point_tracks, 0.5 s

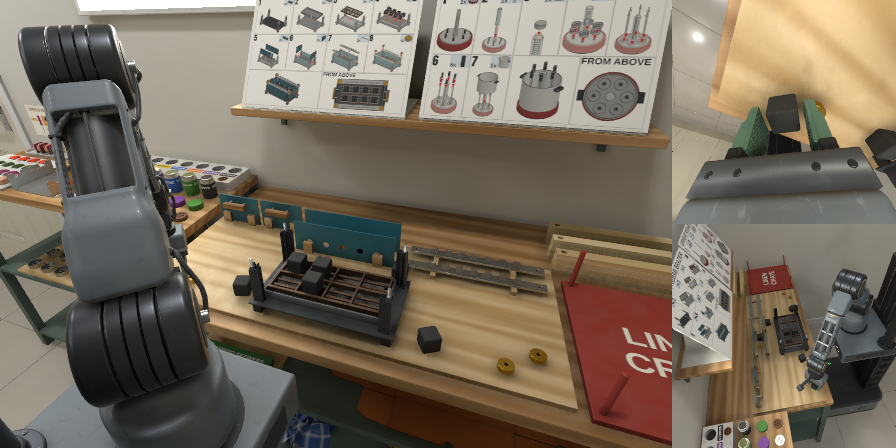R -374 108 833, 2 86 52, 93 -20 29, 48. Base. Camera 560, -3 -85 -52
0: (155.4, 225.6, 0.771)
1: (154.0, 274.3, 0.823)
2: (185.8, 267.1, 0.843)
base: (0.000, 0.000, 0.000)

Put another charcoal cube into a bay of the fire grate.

0: (154.7, 223.6, 0.768)
1: (158.4, 271.4, 0.824)
2: (180.4, 266.5, 0.837)
